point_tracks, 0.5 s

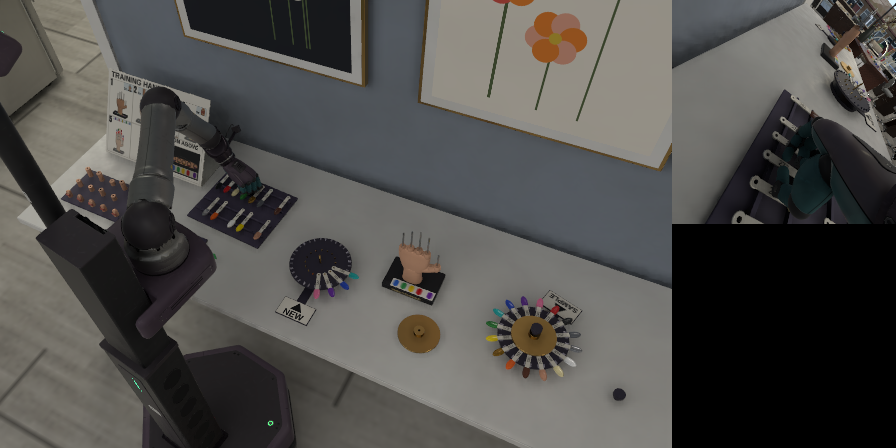R -287 -113 2026, 4 63 77, 87 37 -34, 0, tips 18 35 106, 19 57 107, 6 43 71, -10 40 63, -21 39 57. Base. Camera 1501, -4 -63 -78
0: (243.8, 164.0, 1.933)
1: (246.8, 188.3, 2.029)
2: (251.8, 190.4, 2.022)
3: (0.018, 0.035, 0.106)
4: (0.019, 0.057, 0.107)
5: (0.006, 0.043, 0.071)
6: (-0.010, 0.040, 0.063)
7: (-0.021, 0.039, 0.057)
base: (0.000, 0.000, 0.000)

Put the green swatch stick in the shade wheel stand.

0: (242.8, 160.3, 1.919)
1: (245.9, 184.9, 2.016)
2: (250.8, 186.9, 2.009)
3: (0.018, 0.039, 0.104)
4: (0.020, 0.052, 0.105)
5: (0.007, 0.043, 0.066)
6: (-0.010, 0.041, 0.058)
7: (-0.021, 0.040, 0.053)
